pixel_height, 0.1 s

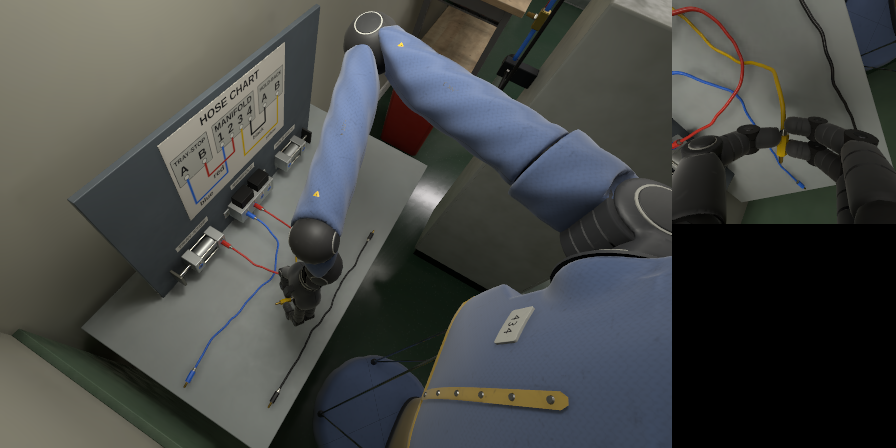R 7 896 269, -24 97 1, 43 11 -90, 4, tips 0 -15 158, 15 9 161, -15 13 160. Base. Camera 1011, 13 86 49, 99 -15 0

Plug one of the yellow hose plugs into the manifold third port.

R302288133497523502496t500517490i500484491m500485492 B500500500
